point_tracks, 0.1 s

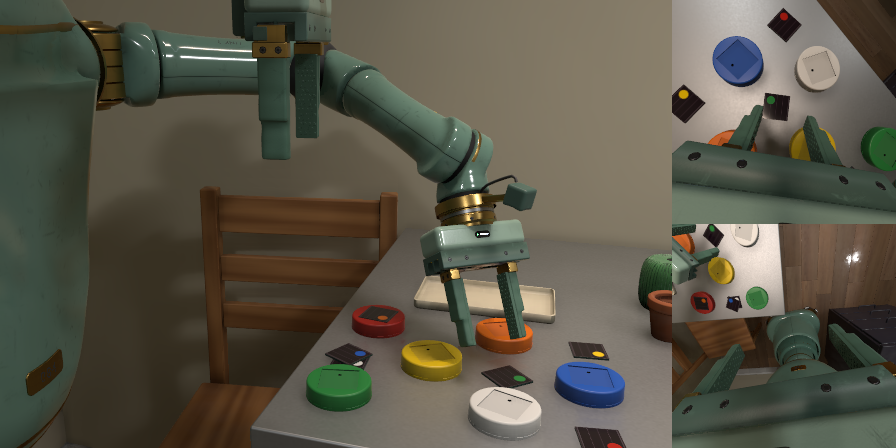R -35 -76 540, 0 96 27, -15 26 -95, 110. L 173 120 724, 16 96 -22, -94 8 -33, 54. Camera 357, 0 -96 -27
0: (290.3, -21.6, 0.508)
1: (307.3, 123.0, 0.602)
2: (273.6, 143.2, 0.478)
10: (468.5, 226.9, 0.750)
11: (461.5, 335.4, 0.712)
12: (518.6, 326.3, 0.736)

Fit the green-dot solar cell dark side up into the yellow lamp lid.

0: (290.7, -21.5, 0.509)
1: (307.7, 122.9, 0.602)
2: (274.1, 143.3, 0.479)
10: (474.4, 231.4, 0.746)
11: (472.4, 340.9, 0.707)
12: (526.9, 329.9, 0.735)
